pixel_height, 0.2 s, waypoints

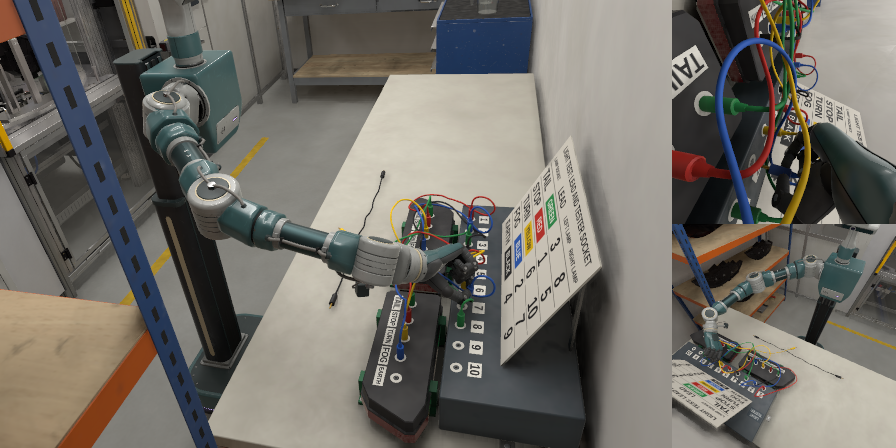R 191 664 733, 73 62 -29, 42 -7 91, 0, tips 17 36 106, 19 58 108, 6 45 62, -10 44 56, -22 42 50. Base. Camera 788, -5 55 83, 100 10 0

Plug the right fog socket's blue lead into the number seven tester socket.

R471294116t502508496i501492496m500500501r500500500l500500500 B500500500
